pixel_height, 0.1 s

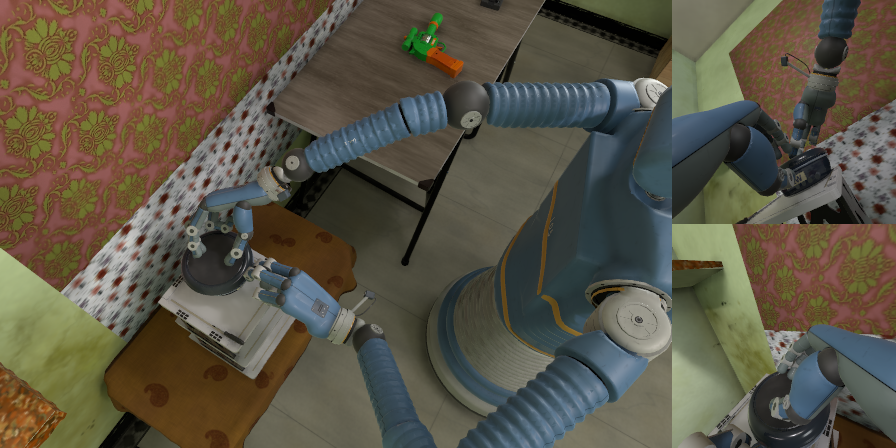R -303 1138 548, -28 70 -66, -95 -14 27, 56, tips 29 34 198, 42 116 200, 11 116 199, -18 65 107. L -183 1167 486, -83 40 39, 37 92 -15, 34, tips 26 -45 198, 42 -105 200, 12 -105 200, -18 -64 106. Camera 1587, 1 87 49, 100 -1 0

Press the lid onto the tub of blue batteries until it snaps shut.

R216252444500500500501t497499500i500500500m500500500r500500500 L261278420t500500500i500500500m500500500r500500499
